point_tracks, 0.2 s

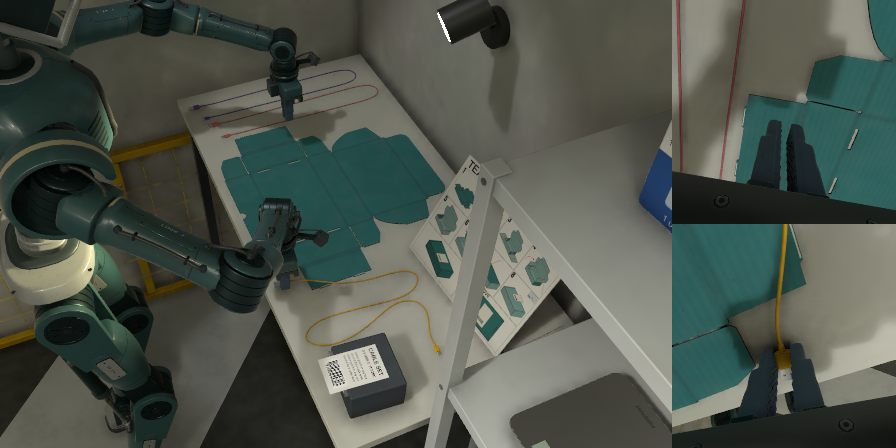R -112 121 1570, 0 68 74, 27 71 -65, 13. L -123 -280 1860, 0 67 74, 39 68 -62, 7. Base. Camera 2072, 0 -68 -73
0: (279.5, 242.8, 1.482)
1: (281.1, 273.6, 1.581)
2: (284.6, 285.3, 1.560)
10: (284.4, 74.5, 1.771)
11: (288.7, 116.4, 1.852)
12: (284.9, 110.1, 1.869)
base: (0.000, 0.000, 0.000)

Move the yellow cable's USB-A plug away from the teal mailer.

0: (282.3, 241.7, 1.453)
1: (284.5, 275.5, 1.548)
2: (286.8, 282.7, 1.535)
10: (284.2, 74.3, 1.771)
11: (288.7, 116.3, 1.851)
12: (284.7, 109.7, 1.869)
